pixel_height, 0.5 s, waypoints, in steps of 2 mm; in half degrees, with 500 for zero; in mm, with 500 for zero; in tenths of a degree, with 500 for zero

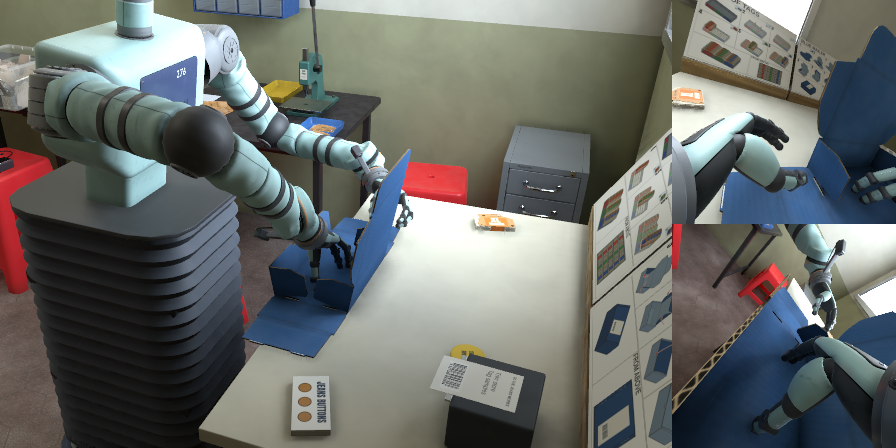R -1 669 1051, 15 99 -5, 54 -4 84, 81, tips 11 -9 103, 18 82 106, 3 90 105. L 115 630 1209, -30 38 -88, -95 1 32, 44, tips 13 -12 104, 17 -70 105, 3 -67 105. Base. Camera 1462, 1 47 88, 100 -2 0

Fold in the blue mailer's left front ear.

R329280390499499501487t501504500i503493502m500500500 L345206413500500500506t500503500i500499500m500496500 B500500500
